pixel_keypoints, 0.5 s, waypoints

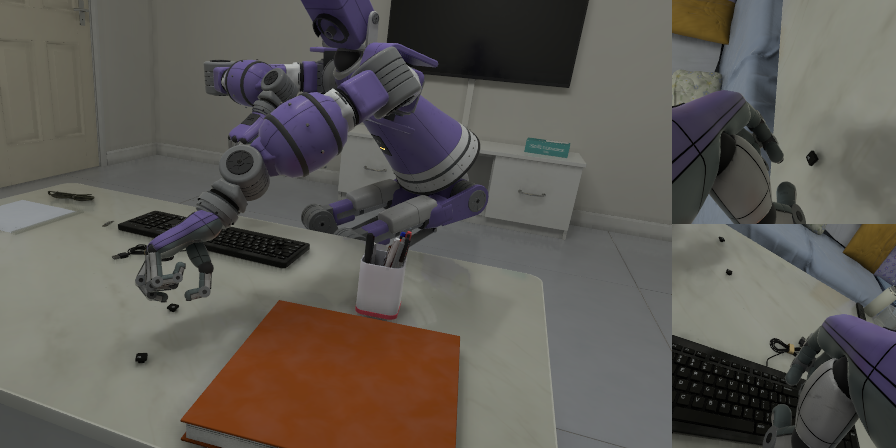R -207 -122 1186, -10 95 31, -61 18 -77, 12, tips 17 28 106, 17 67 108, 6 43 74, -10 40 66. L -234 117 733, 6 99 -15, 96 -1 29, 12, tips 17 -27 106, 18 -64 107, 6 -44 74, -10 -40 65. Camera 890, 8 -94 -32

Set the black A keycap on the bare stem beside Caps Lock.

R389308554395380553381382554t500500500i500499500m500500500r500500499 L307544476317668461293671461t500499501i500498501m500500501r500500500
